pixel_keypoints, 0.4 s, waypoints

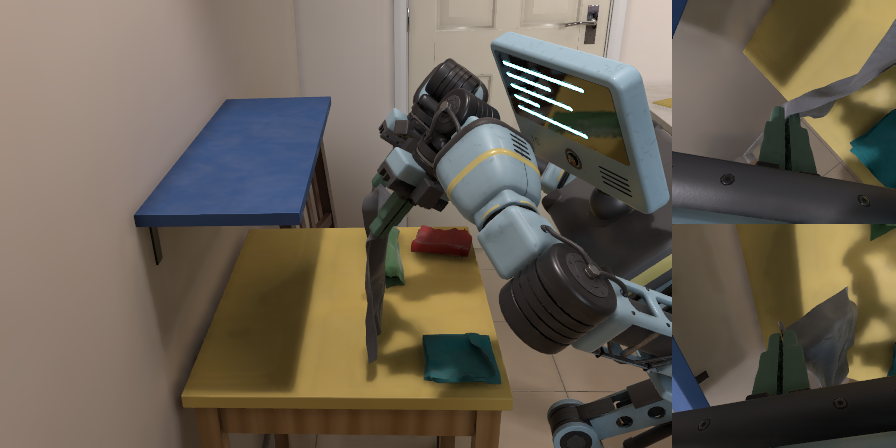R 80 -77 1176, -55 74 39, 83 49 27, 2. L 68 6 1007, -56 73 39, 78 30 55, 2. Base. Camera 715, -5 -90 -44

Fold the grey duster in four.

R583356500537429499549440501 L591415500549508501537500499 B500500500
